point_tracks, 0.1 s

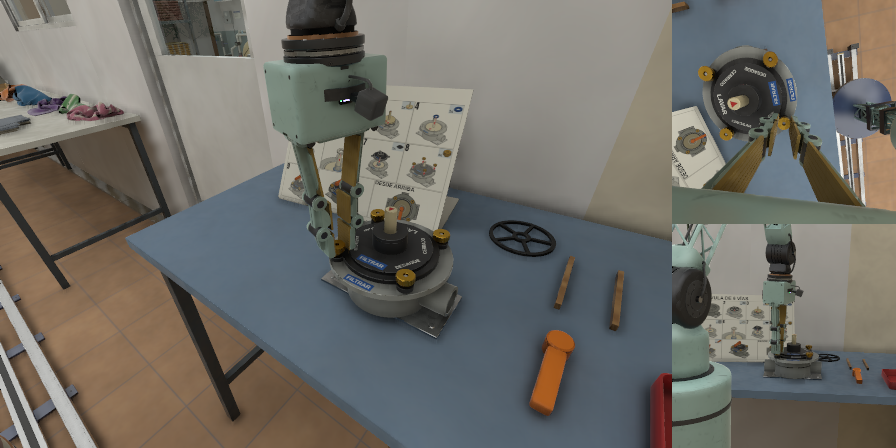R 1 18 491, 6 84 54, -84 33 -42, 22. Base. Camera 406, -6 -84 -54
0: (330.3, 159.5, 0.426)
1: (347.0, 230.1, 0.500)
2: (323.5, 239.7, 0.482)
base: (0.000, 0.000, 0.000)

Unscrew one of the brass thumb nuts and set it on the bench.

0: (330.1, 159.6, 0.426)
1: (341.7, 229.8, 0.502)
2: (328.6, 240.1, 0.481)
